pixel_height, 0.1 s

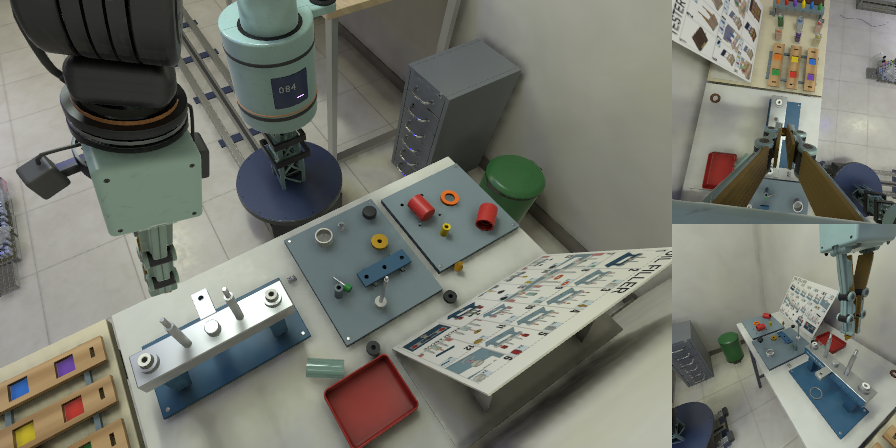R -226 452 223, -23 96 -13, -50 -1 87, 9. Base. Camera 764, 0 83 56, 100 0 0

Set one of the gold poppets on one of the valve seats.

R129301300496499505497
